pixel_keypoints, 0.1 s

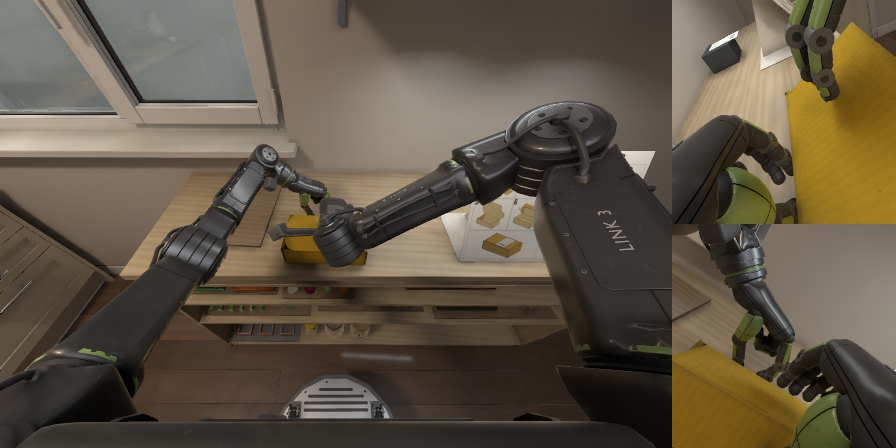R -24 7 571, -9 39 92, 4 -92 40, 60, tips 14 6 124, 21 80 126, 4 81 125, -13 82 122, -28 84 109. L -51 -27 689, 18 79 59, -98 22 0, 20, tips 14 -30 124, 23 -65 126, 6 -64 125, -10 -40 66, -21 -39 60. Base. Head 0 49. Camera 1407, 0 -66 -75

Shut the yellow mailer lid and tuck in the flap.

R494467536490519529492486522t502510500i500500500m500500500r500500500l500500500 L473433500475489500491483500t501500500i501501499m500500500r500500500l500500500 B500500500
